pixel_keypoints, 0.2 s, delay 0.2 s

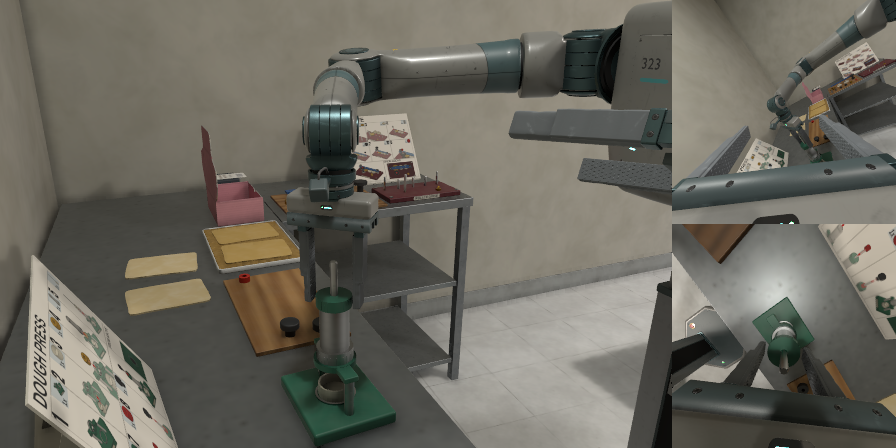R -3 112 844, 1 94 33, -94 -10 32, 68. L 222 -73 529, -61 -18 77, 74 23 64, 128. Base. Camera 583, -1 -95 -33

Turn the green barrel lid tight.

R496497500512609508483602493 L857405500 B500500500
